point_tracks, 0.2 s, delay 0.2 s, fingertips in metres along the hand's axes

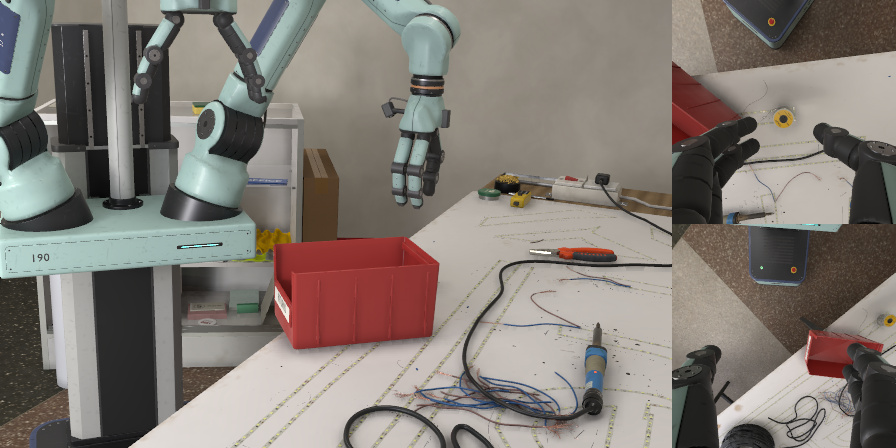R -209 -206 1220, -3 96 28, 94 -7 34, 152, tips 0 -92 177, 15 90 178, -15 90 178. L 153 -61 1457, -4 96 28, 47 -23 85, 70, tips 0 49 177, 15 -43 178, -15 -43 178. Camera 520, 3 -96 -28
0: (198.0, 8.4, 1.187)
1: (142.2, 89.6, 1.191)
2: (253.8, 88.6, 1.249)
3 thumb: (0.000, -0.092, 0.177)
4 index: (0.015, 0.090, 0.178)
5 middle: (-0.015, 0.090, 0.178)
10: (423.3, 124.7, 1.423)
11: (427.3, 184.9, 1.495)
12: (408.9, 194.4, 1.419)
13 thumb: (0.000, 0.049, 0.177)
14 index: (0.015, -0.043, 0.178)
15 middle: (-0.015, -0.043, 0.178)

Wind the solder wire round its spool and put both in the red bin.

0: (197.9, 8.3, 1.187)
1: (142.0, 89.5, 1.191)
2: (253.6, 88.5, 1.249)
10: (436.8, 158.3, 1.421)
11: (451.4, 220.4, 1.472)
12: (412.7, 224.7, 1.436)
13 thumb: (0.000, 0.044, 0.177)
14 index: (0.015, -0.042, 0.178)
15 middle: (-0.015, -0.042, 0.178)
